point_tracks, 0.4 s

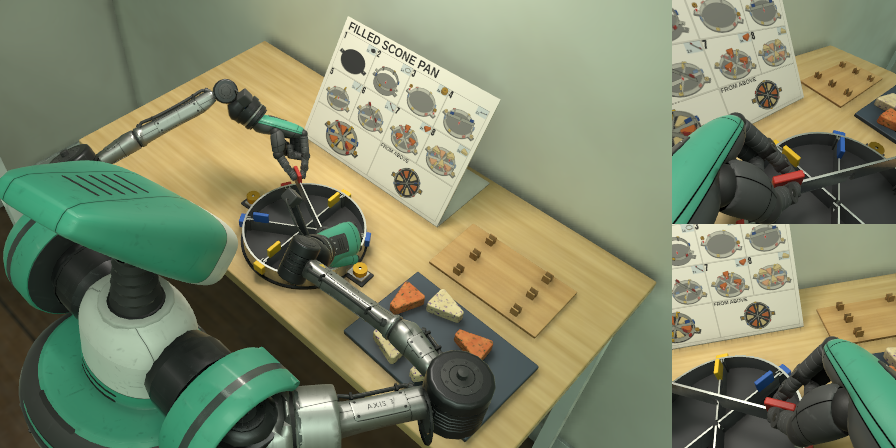R -13 23 1355, -25 3 97, 94 -25 24, 0, tips 15 36 124, 16 54 126, 7 45 63, -10 43 56, -22 42 51. L -79 -106 1471, 22 96 14, -94 25 -24, 0, tips 16 -37 124, 18 -55 126, 6 -45 63, -10 -43 56, -22 -42 51. Base. Camera 2002, 1 -67 -75
0: (344.2, 234.2, 1.239)
1: (323.1, 236.2, 1.352)
2: (332.9, 233.6, 1.357)
3: (0.015, 0.036, 0.124)
4: (0.016, 0.054, 0.126)
5: (0.007, 0.045, 0.063)
6: (-0.010, 0.043, 0.056)
7: (-0.022, 0.042, 0.051)
10: (283.5, 115.3, 1.454)
11: (292.4, 173.3, 1.469)
12: (301.5, 171.1, 1.474)
13: (0.016, -0.037, 0.124)
14: (0.018, -0.055, 0.126)
15: (0.006, -0.045, 0.063)
16: (-0.010, -0.043, 0.056)
17: (-0.022, -0.042, 0.051)
base: (0.000, 0.000, 0.000)

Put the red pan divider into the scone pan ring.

0: (332.8, 239.2, 1.257)
1: (313.5, 240.5, 1.371)
2: (323.3, 238.0, 1.376)
3: (0.017, 0.051, 0.119)
4: (0.019, 0.040, 0.120)
6: (-0.010, 0.044, 0.055)
10: (278.5, 120.2, 1.474)
11: (286.0, 177.7, 1.488)
12: (295.1, 175.7, 1.493)
13: (0.018, -0.050, 0.119)
14: (0.019, -0.040, 0.120)
17: (-0.021, -0.041, 0.052)
